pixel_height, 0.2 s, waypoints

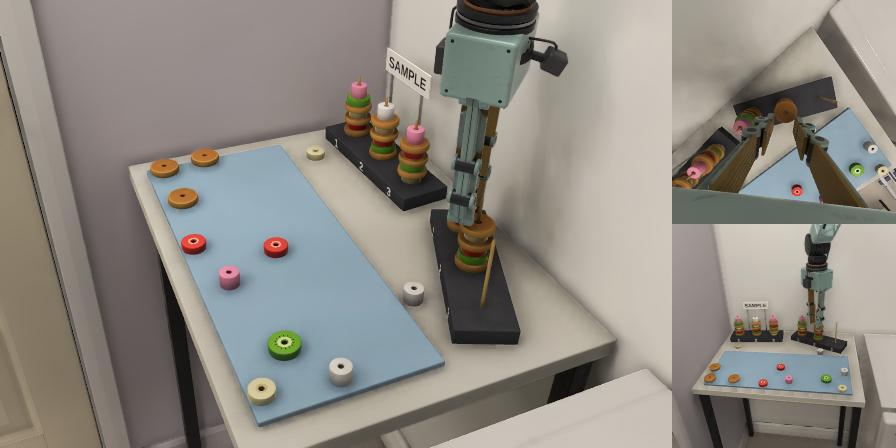R 186 529 802, 0 100 0, -41 0 -91, 39. Camera 659, 1 58 81, 100 -2 0

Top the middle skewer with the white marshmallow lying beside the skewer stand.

R449196127500487500500
